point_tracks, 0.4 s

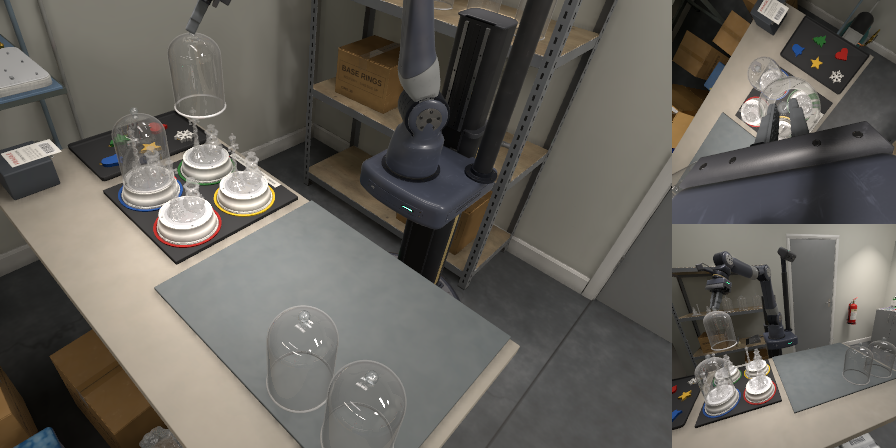R -305 -425 997, -56 66 50, -11 -66 75, 17. Base. Camera 763, 8 -75 -65
0: (216.8, -28.5, 0.938)
1: (191.1, 26.7, 0.983)
2: (193.1, 20.8, 1.011)
base: (0.000, 0.000, 0.000)

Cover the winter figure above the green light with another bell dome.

0: (216.1, -8.3, 0.991)
1: (191.9, 40.9, 1.046)
2: (193.5, 37.7, 1.061)
